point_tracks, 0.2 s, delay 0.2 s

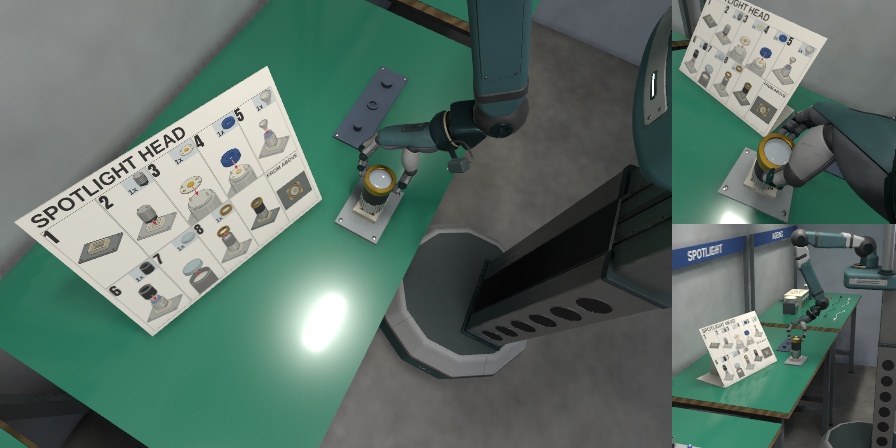R 83 -87 729, -28 64 72, -83 -54 15, 53, tips 13 11 124, 24 79 125, 6 78 125. Camera 757, 8 -39 -92
0: (405.4, 124.0, 0.642)
1: (395.9, 186.7, 0.723)
2: (362.8, 166.5, 0.734)
3: (0.013, 0.011, 0.124)
4: (0.024, 0.079, 0.125)
5: (0.006, 0.078, 0.125)

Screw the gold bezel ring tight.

0: (425.8, 127.0, 0.678)
1: (390.5, 187.2, 0.723)
2: (370.6, 165.2, 0.739)
3: (0.018, 0.022, 0.123)
4: (0.024, 0.073, 0.125)
5: (0.006, 0.073, 0.124)
